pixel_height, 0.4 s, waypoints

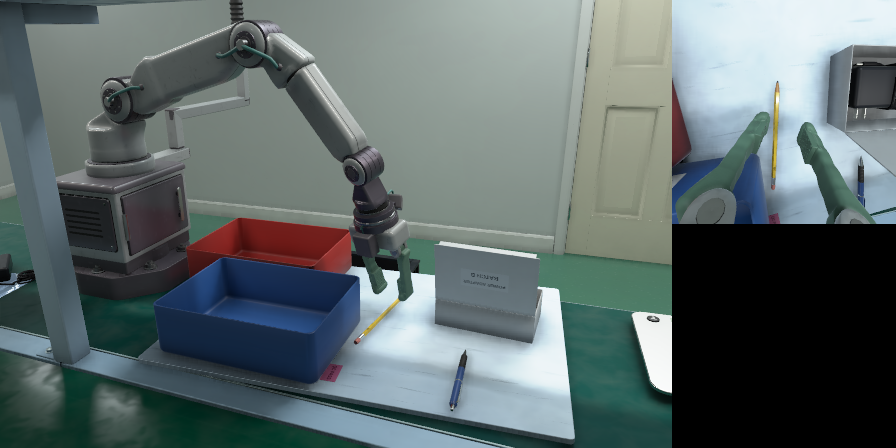R 81 398 820, 21 97 14, 74 -7 -66, 36. Camera 456, -1 33 94, 100 3 0

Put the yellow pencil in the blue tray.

R386290049499478511500
